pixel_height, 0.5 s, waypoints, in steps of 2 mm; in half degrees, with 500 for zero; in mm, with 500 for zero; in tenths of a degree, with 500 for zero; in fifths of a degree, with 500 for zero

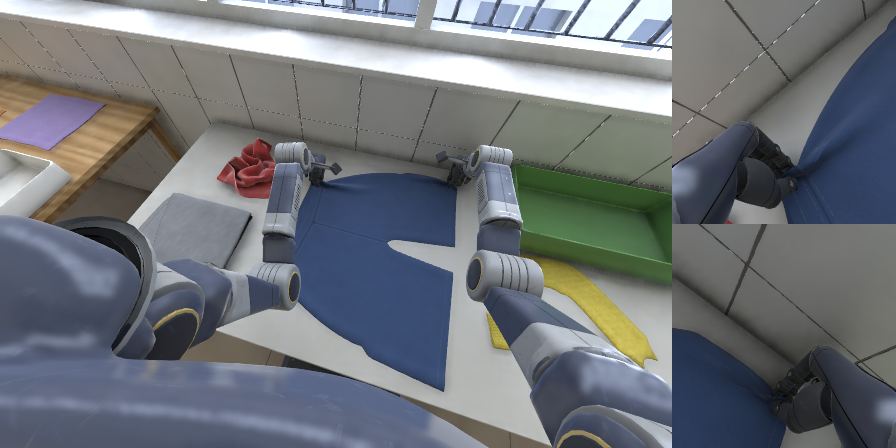R 381 632 542, 0 100 0, 28 0 96, 0, tips 16 34 125, 22 49 125, 6 48 125, -12 47 122, -27 48 109. L -58 632 549, 0 100 0, -29 0 -96, 1, tips 15 -34 125, 21 -51 126, 2 -49 126, -12 -47 122, -28 -49 109. Base. Head 17 59. Camera 1430, 0 86 52, 100 0 0

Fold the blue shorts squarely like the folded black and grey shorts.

R456174422500501500500t503534484i497481491m499492495r500500500l500500500 L317174414499501500499t504464483i498520491m503510495r500500500l500500500 B500500500
